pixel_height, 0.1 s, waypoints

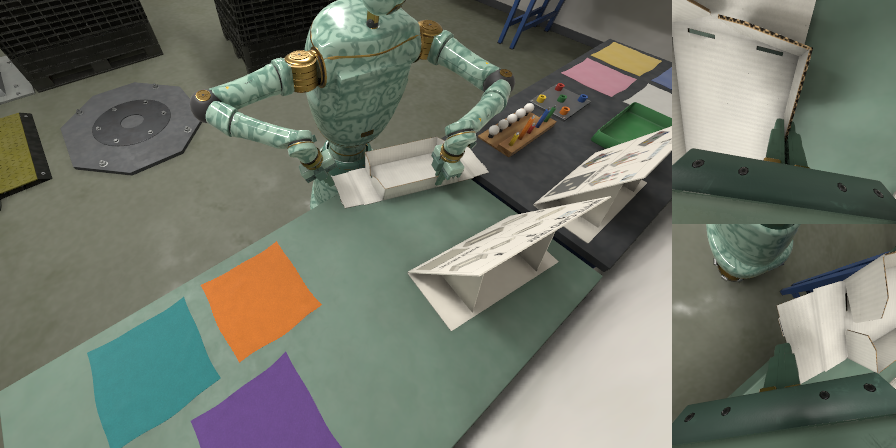R -15 779 712, 41 90 12, 87 -43 26, 0. L 356 779 719, -2 100 6, 30 6 -95, 2. Base. Camera 818, 0 82 57, 100 0 0

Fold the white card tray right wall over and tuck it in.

R330183030500498500501 L437180037500499500498 B500501500
